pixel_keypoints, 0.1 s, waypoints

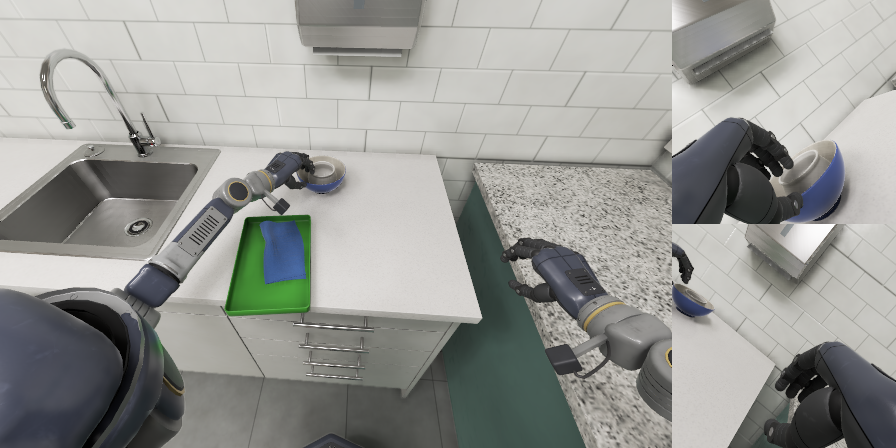R 319 85 516, -9 13 99, -13 -98 12, 31, tips 15 24 125, 21 70 125, 4 70 125, -12 71 122, -28 73 109. L -82 -131 793, 39 12 91, -43 90 7, 25, tips 15 -26 125, 21 -67 125, 4 -67 125, -12 -67 122, -28 -69 110. Camera 1496, 0 -68 -73

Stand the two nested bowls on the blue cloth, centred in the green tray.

R735572500677592499672545500t500500500i500501500m500500500r500501500l500500500 L446409505466440504473419504t500501499i500500500m500500500r500500500l500500500
